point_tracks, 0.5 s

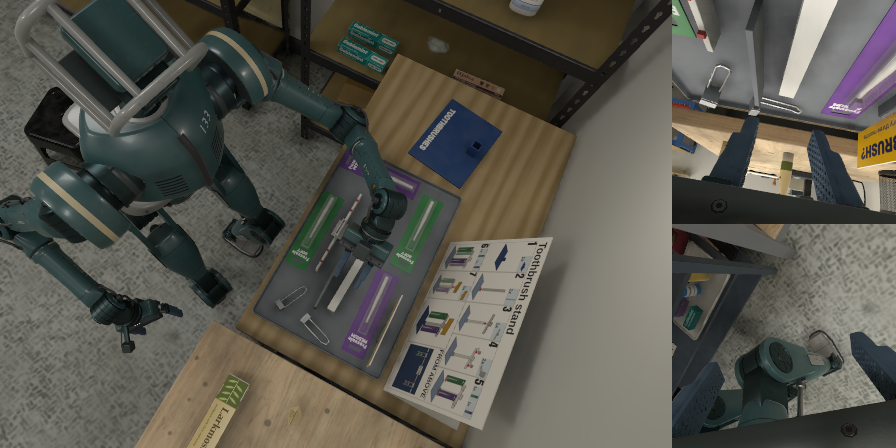R -494 276 1293, 26 35 90, -90 44 9, 110. L 29 124 1080, -42 80 43, 85 51 -12, 44. Base. Camera 2002, 7 -34 -94
0: (131.3, 313.9, 1.185)
1: (179.4, 311.4, 1.287)
2: (139.7, 330.6, 1.299)
10: (370.3, 235.6, 1.029)
11: (358.9, 283.1, 1.076)
12: (335.8, 268.9, 1.084)
base: (0.000, 0.000, 0.000)

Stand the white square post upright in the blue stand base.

10: (368.3, 238.0, 1.053)
11: (357.5, 284.4, 1.100)
12: (334.8, 270.8, 1.108)
